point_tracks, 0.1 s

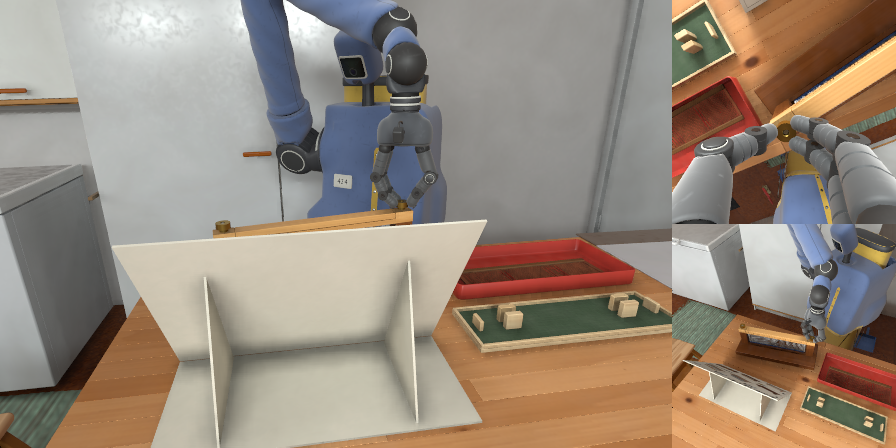R 142 -56 874, 3 94 34, -93 -10 35, 15, tips 0 -20 176, 15 18 177, -15 18 178. Base. Camera 1283, -2 -94 -33
0: (403.4, 139.2, 0.834)
1: (410.2, 197.0, 0.868)
2: (393.9, 195.8, 0.881)
3: (0.000, -0.020, 0.176)
4: (0.015, 0.018, 0.177)
5: (-0.015, 0.018, 0.178)
base: (0.000, 0.000, 0.000)

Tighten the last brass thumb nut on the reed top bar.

0: (403.7, 139.2, 0.833)
1: (405.7, 197.3, 0.867)
2: (397.9, 195.5, 0.881)
3: (0.000, -0.007, 0.171)
4: (0.015, 0.009, 0.174)
5: (-0.015, 0.009, 0.175)
